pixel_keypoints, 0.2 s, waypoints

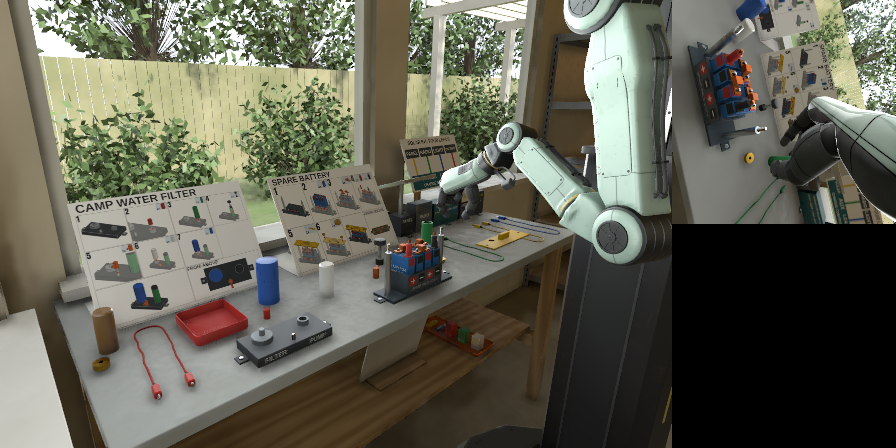R 331 -31 1145, 14 71 68, -95 -9 30, 16, tips 19 31 149, 20 81 150, 8 52 89, -14 48 80. Base. Camera 481, -1 -96 -28

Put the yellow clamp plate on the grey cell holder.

R620428526627482515617480517t500500500i500500500m500500500r500500500 B500500500
